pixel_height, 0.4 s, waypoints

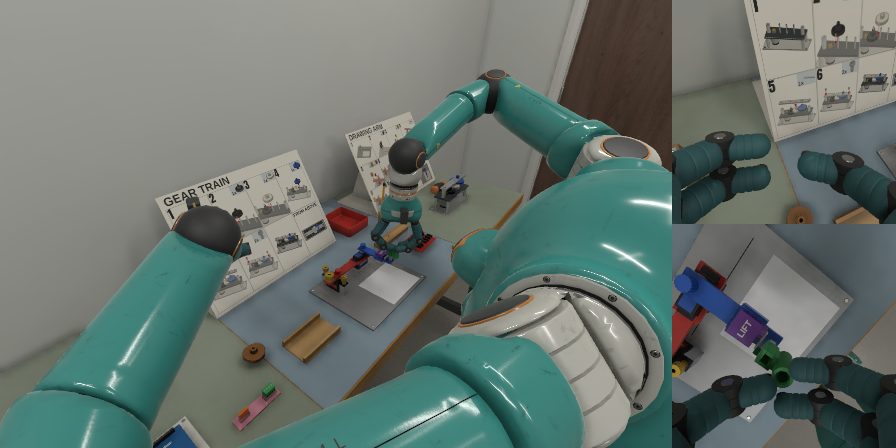R 136 468 664, -1 100 3, 100 1 -1, 2, tips 0 -13 131, 12 11 132, -12 1 127. L -224 356 478, -33 65 68, 90 0 44, 17, tips 0 18 129, 12 -17 131, -12 -16 130. Base. Camera 589, -1 51 86, 100 2 0

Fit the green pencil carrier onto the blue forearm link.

R396250118500499500498t500507496i500488493m500500500 L210261233500500500501t500500500i500500500m500500500 B500500500
